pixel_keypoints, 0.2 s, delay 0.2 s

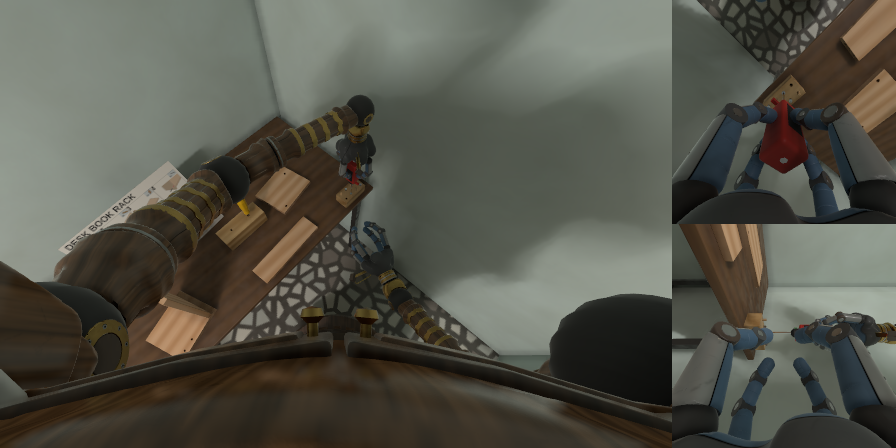R 94 26 1051, -43 -82 38, 64 -58 -51, 50, tips 0 -35 179, 35 0 179, 0 35 179, -34 0 178. L 64 -198 1040, -1 41 91, -66 68 -31, 34, tips 0 26 179, 26 0 178, 0 -28 179, -28 -1 179. Base. Camera 1080, 0 -42 -91

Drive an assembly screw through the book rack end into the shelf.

R540550500517518503531500497t500500500i500500500m500500500r500500500 L519387503512423505519414500t498465477i456501468m499551461r551501460 B500500500
